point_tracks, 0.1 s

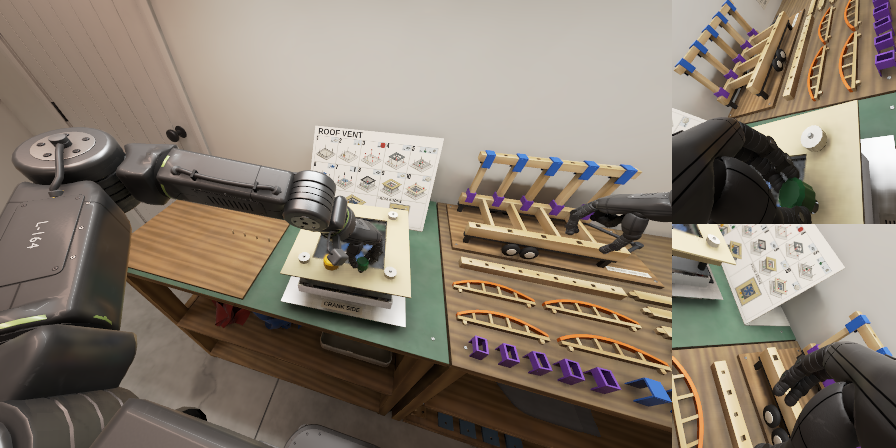R 478 27 422, 2 74 67, -34 -62 70, 40, tips 12 13 104, 20 66 105, 5 66 106, -8 34 56, -18 33 50. L 55 76 467, 0 73 68, -90 29 -32, 20, tips 13 -23 105, 20 -55 105, 5 -55 105, -9 -35 47, -18 -35 42. Base. Camera 541, 0 -73 -68
0: (646.5, 182.2, 0.342)
1: (607.5, 248.4, 0.401)
2: (571.4, 227.1, 0.443)
3: (0.012, 0.013, 0.104)
4: (0.020, 0.066, 0.105)
5: (0.005, 0.066, 0.106)
6: (-0.008, 0.034, 0.056)
7: (-0.018, 0.033, 0.050)
10: (367.3, 216.2, 0.386)
11: (353.2, 263.0, 0.461)
12: (369.7, 256.4, 0.474)
13: (0.013, -0.023, 0.105)
14: (0.020, -0.055, 0.105)
15: (0.005, -0.055, 0.105)
16: (-0.009, -0.035, 0.047)
17: (-0.018, -0.035, 0.042)
base: (0.000, 0.000, 0.000)

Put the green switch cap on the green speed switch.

0: (646.6, 182.1, 0.342)
1: (607.5, 248.3, 0.401)
2: (571.6, 227.2, 0.443)
3: (0.012, 0.013, 0.105)
4: (0.020, 0.066, 0.106)
7: (-0.018, 0.033, 0.049)
10: (365.7, 215.5, 0.387)
11: (355.5, 261.4, 0.464)
12: (365.8, 257.3, 0.472)
13: (0.014, -0.034, 0.102)
14: (0.020, -0.050, 0.104)
15: (0.005, -0.050, 0.104)
